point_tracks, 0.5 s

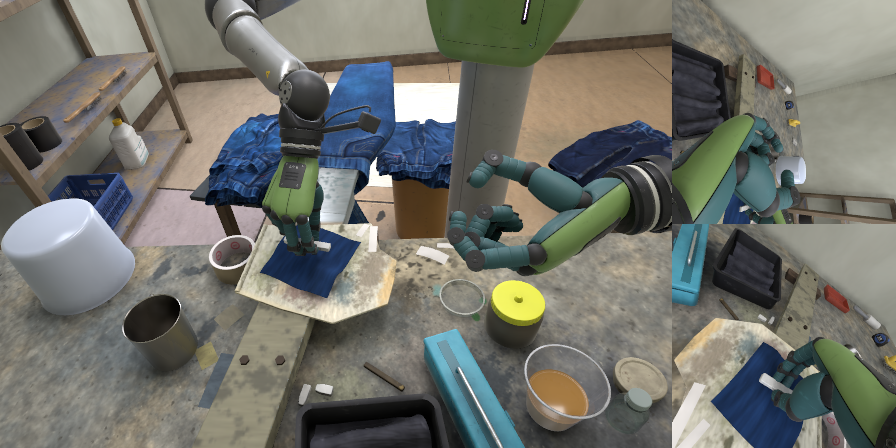R -40 28 670, 13 72 68, -31 68 -67, 7, tips 16 36 124, 24 59 125, 7 59 125, -10 43 56, -22 41 51. L 106 -25 374, -88 -37 30, 45 -86 23, 14, tips 17 -26 106, 17 -68 108, 7 -43 74, -10 -40 66, -21 -39 60. Camera 1393, -11 -73 -68
0: (295.9, 180.7, 0.589)
1: (313.1, 234.4, 0.679)
2: (307.1, 246.4, 0.661)
3: (0.016, 0.036, 0.124)
4: (0.024, 0.059, 0.125)
5: (0.007, 0.059, 0.125)
6: (-0.010, 0.043, 0.056)
7: (-0.022, 0.041, 0.051)
10: (597.9, 247.3, 0.338)
11: (461.3, 178.5, 0.378)
12: (446.7, 211.1, 0.370)
13: (0.017, -0.026, 0.106)
14: (0.017, -0.068, 0.108)
15: (0.007, -0.043, 0.074)
16: (-0.010, -0.040, 0.066)
17: (-0.021, -0.039, 0.060)

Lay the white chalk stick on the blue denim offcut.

0: (298.6, 194.5, 0.606)
1: (314.4, 246.6, 0.694)
2: (310.1, 255.5, 0.680)
3: (0.018, 0.055, 0.117)
4: (0.022, 0.050, 0.121)
5: (0.006, 0.049, 0.121)
6: (-0.010, 0.042, 0.056)
7: (-0.021, 0.041, 0.052)
10: (597.8, 247.4, 0.338)
11: (461.2, 178.6, 0.378)
12: (446.6, 211.1, 0.370)
13: (0.017, -0.027, 0.106)
14: (0.017, -0.067, 0.108)
15: (0.007, -0.044, 0.073)
